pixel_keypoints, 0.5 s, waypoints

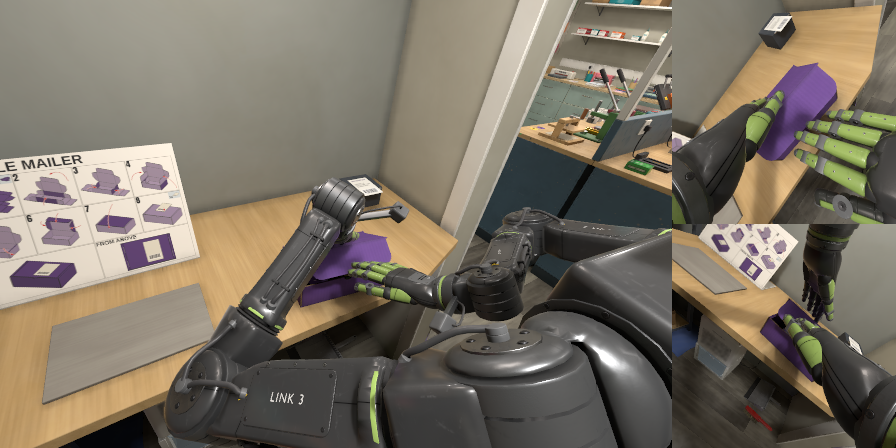R 93 175 618, -33 70 63, -63 -66 40, 30, tips 56 104 74, 27 143 97, 3 155 100, -18 145 97, -40 123 85. L 8 93 658, -1 88 47, 9 47 -88, 24, tips 55 -104 74, 28 -133 107, 4 -153 102, -18 -145 97, -39 -123 85. Base. Camera 1454, 10 -81 -58

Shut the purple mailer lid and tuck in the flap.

R575576499553644501538618497t500500500i500499501m501499502r500500500l500500501 L504489501504575496502555504t500500500i498494495m500500500r500500500l500500500 B500500500
